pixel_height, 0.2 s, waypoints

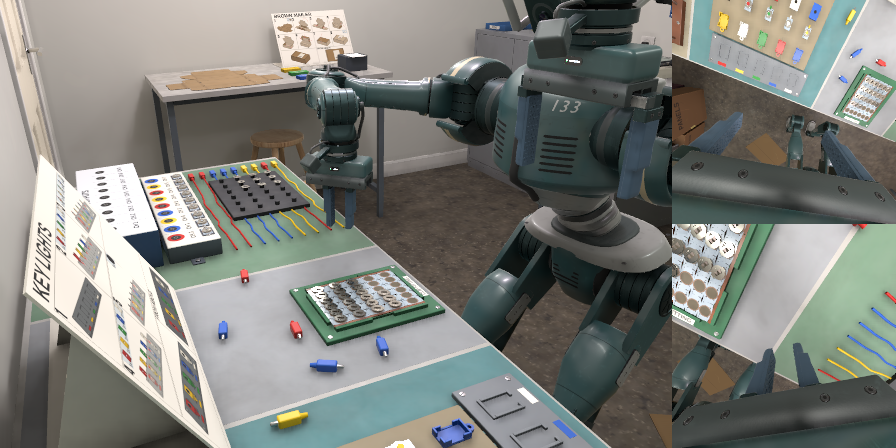R -4 431 976, -1 100 -1, -93 -1 36, 26. L 233 193 553, 0 100 0, -54 0 84, 110. Base. Camera 501, -1 41 91, 100 3 0

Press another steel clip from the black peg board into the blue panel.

R327207069501509500500 L573167307 B500500500
